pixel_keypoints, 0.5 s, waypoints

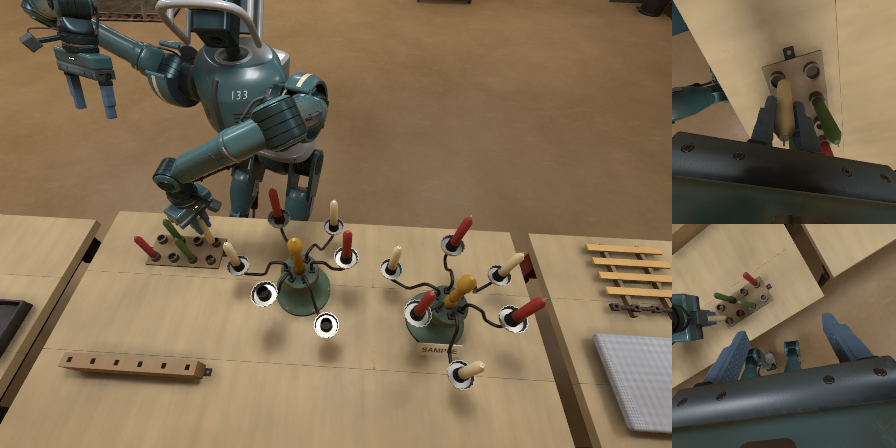R -573 -276 735, -17 83 53, -92 -32 21, 85. L -372 7 864, -2 56 83, -53 70 -49, 19. Base. Camera 846, 1 -56 -83

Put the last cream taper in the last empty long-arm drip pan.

R247242500 L338504346357550368361539361
